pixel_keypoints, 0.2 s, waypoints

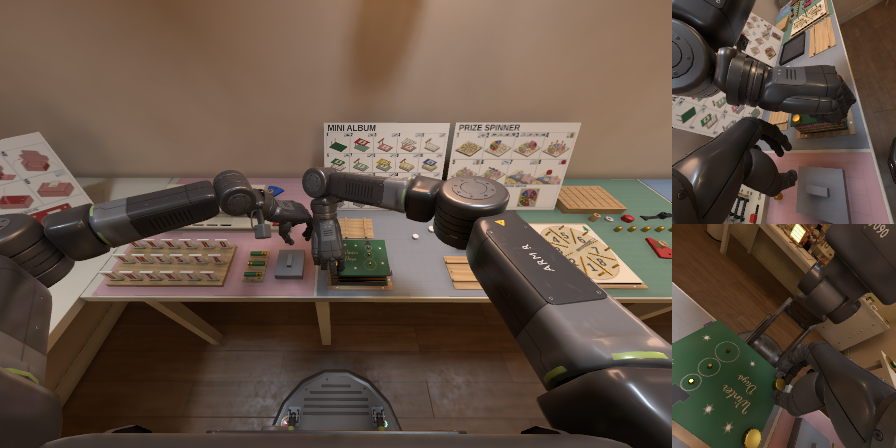R -3 107 602, 0 66 75, 14 74 -66, 13, tips 15 32 125, 24 60 126, 6 60 125, -10 41 66, -21 39 59. L -102 38 615, 0 66 75, -87 37 -33, 28, tips 15 -25 125, 24 -68 125, 6 -68 126, -10 -40 66, -21 -39 59. Base. Head 0 47. Camera 601, 0 -66 -75

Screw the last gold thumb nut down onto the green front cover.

R498518501499552496497564506t501501499i499498499m500497500r500500500l500500500 L456472500455524502469515498t500500500i500500500m500500500r500500500l500500500 B500500500
